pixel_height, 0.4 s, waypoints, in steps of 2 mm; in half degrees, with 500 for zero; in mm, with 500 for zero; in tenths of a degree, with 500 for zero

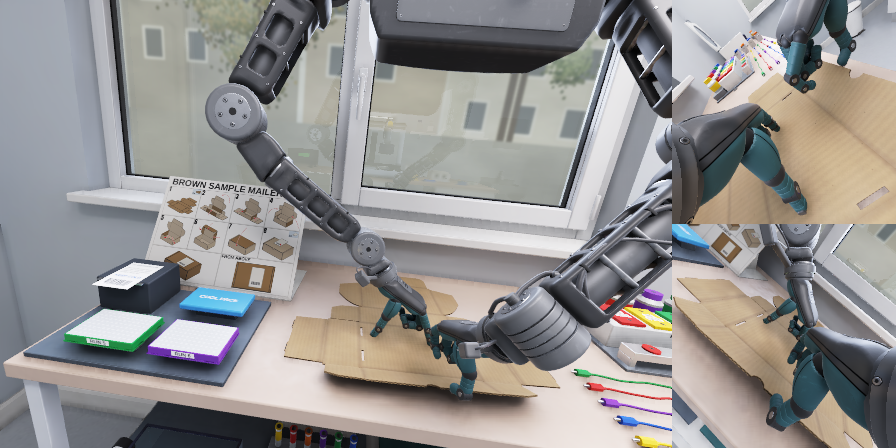R 225 374 434, -3 99 11, -17 -12 98, 35, tips 18 11 110, 16 78 107, 6 44 74, -10 40 66. L 182 399 562, 1 100 1, -99 0 14, 75, tips 13 15 122, 14 -108 123, 6 -44 75, -10 -40 66. Base. Camera 1230, 2 27 96, 100 -9 0

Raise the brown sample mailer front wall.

R444344437503503500485t493513492i500500500m500500500r500500500 L398345407499502501485t511471506i509516505m500500500r500500500 B500500500
